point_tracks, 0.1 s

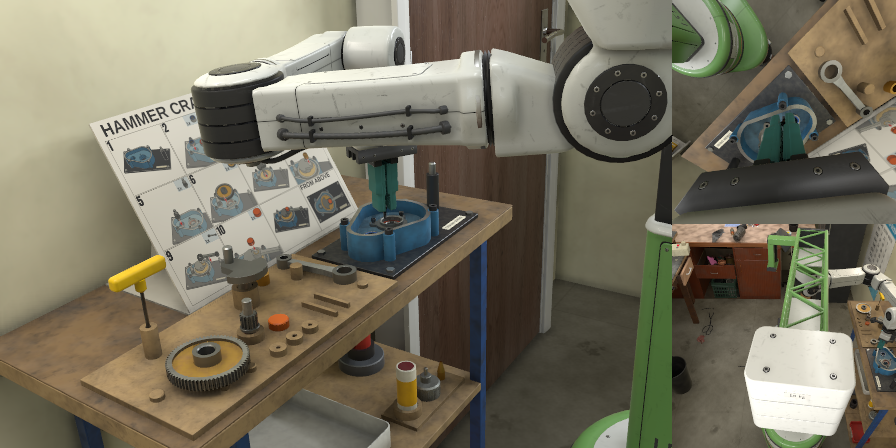R 74 -35 1148, 7 92 37, -93 20 -31, 7. Base. Camera 1376, -7 -92 -38
0: (379.2, 123.5, 1.103)
1: (391.1, 198.3, 1.152)
2: (375.1, 201.6, 1.144)
base: (0.000, 0.000, 0.000)

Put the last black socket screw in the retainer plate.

0: (391.1, 125.4, 1.138)
1: (400.0, 198.0, 1.188)
2: (388.6, 200.5, 1.181)
